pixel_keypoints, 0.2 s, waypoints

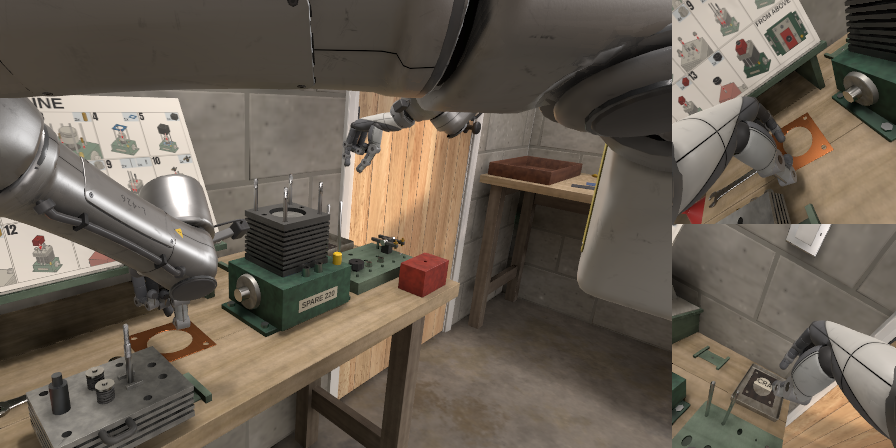R 43 -144 1051, -35 89 28, -71 -45 54, 11, tips 15 31 134, 17 70 135, 7 47 80, -11 43 71. L -252 147 680, 0 93 36, 68 26 -69, 11, tips 16 -31 123, 18 -70 124, 7 -47 81, -11 -43 72. Base. Camera 422, 6 -95 -29

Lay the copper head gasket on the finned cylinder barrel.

R551325450532402464520390465t500499500i500501500m500500501r500500500 L327534501t500500500i500500500m500500500r500500500 B500500500
